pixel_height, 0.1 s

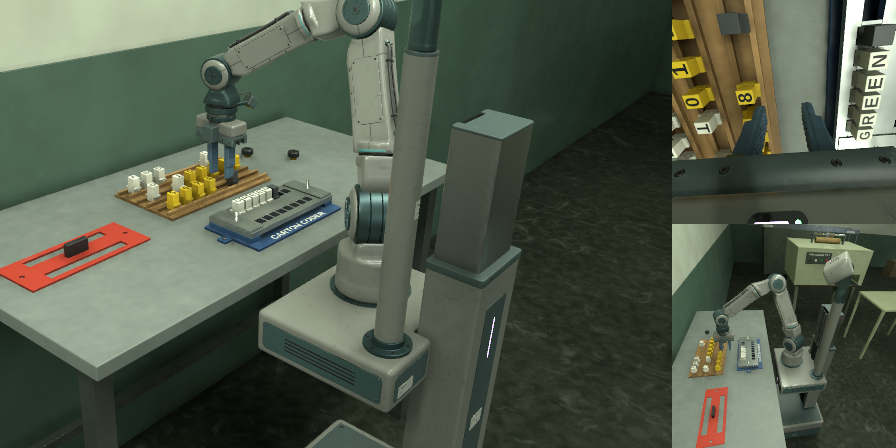R -215 637 1583, 0 100 0, 81 0 -59, 36. Base. Camera 723, 3 43 90, 100 -7 0

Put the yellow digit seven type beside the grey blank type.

R203170081500500501500 B500500500
